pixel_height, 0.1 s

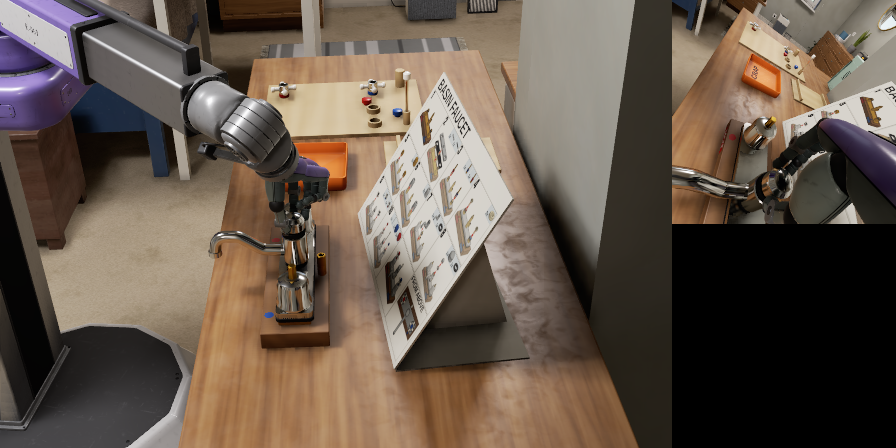R -92 692 1130, 0 100 0, 43 0 90, 30, tips 15 24 122, 24 67 123, 7 70 123, -8 31 78, -18 32 70. Camera 824, -2 53 85, 100 4 0

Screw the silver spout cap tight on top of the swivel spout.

R292218132500542500482t502517496i498494499m499490497r500499497l501499498
